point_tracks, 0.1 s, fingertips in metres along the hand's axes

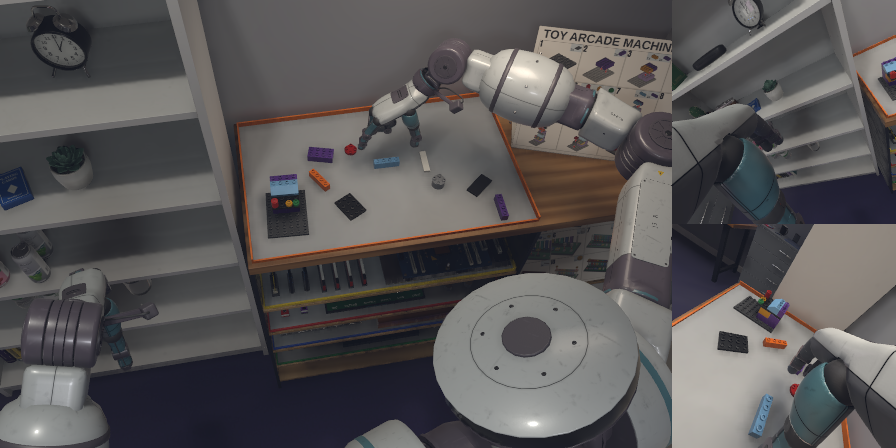R 127 -197 1442, -2 55 83, -99 8 -8, 73, tips 25 -4 153, 21 123 154, 9 54 93. L -369 163 982, 0 55 83, 47 73 -49, 119, tips 21 14 152, 30 -130 154, 6 -130 154. Camera 1183, 0 -55 -83
0: (392.5, 105.3, 1.341)
1: (406.6, 139.5, 1.445)
2: (368.6, 142.3, 1.438)
3 thumb: (0.025, -0.004, 0.153)
4 index: (0.021, 0.123, 0.154)
5 middle: (0.009, 0.054, 0.093)
10: (84.3, 288.5, 0.882)
11: (122.8, 358.0, 0.948)
12: (98.0, 288.9, 1.016)
13 thumb: (0.021, 0.014, 0.152)
14 index: (0.030, -0.130, 0.154)
15 middle: (0.006, -0.130, 0.154)

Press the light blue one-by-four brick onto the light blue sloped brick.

0: (392.6, 105.2, 1.341)
1: (408.8, 139.3, 1.446)
2: (366.4, 142.5, 1.438)
3 thumb: (0.022, -0.012, 0.152)
4 index: (0.021, 0.129, 0.153)
10: (84.2, 288.6, 0.882)
11: (122.8, 358.2, 0.948)
12: (98.0, 289.0, 1.016)
